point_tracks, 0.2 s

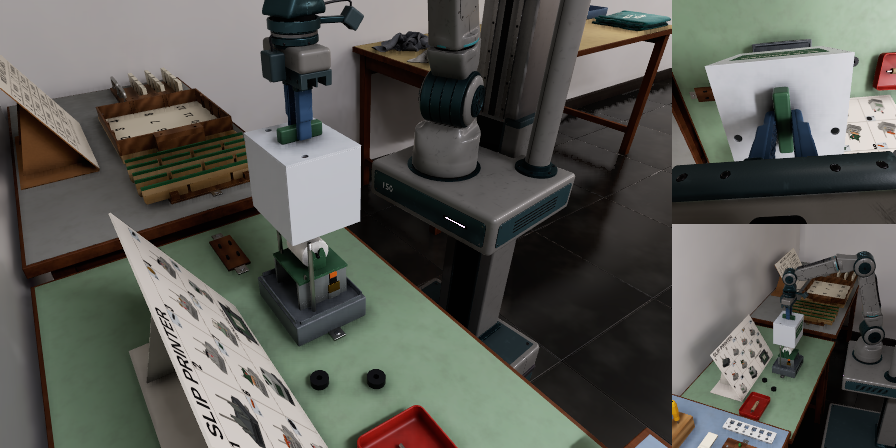R -53 -141 687, 1 84 54, 54 45 -71, 16. Base. Camera 610, -2 -83 -55
0: (293.8, 41.6, 0.622)
1: (293.1, 123.6, 0.699)
2: (304.7, 131.0, 0.674)
base: (0.000, 0.000, 0.000)

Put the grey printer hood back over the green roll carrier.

0: (294.9, 55.6, 0.632)
1: (296.4, 136.6, 0.704)
2: (302.9, 140.9, 0.690)
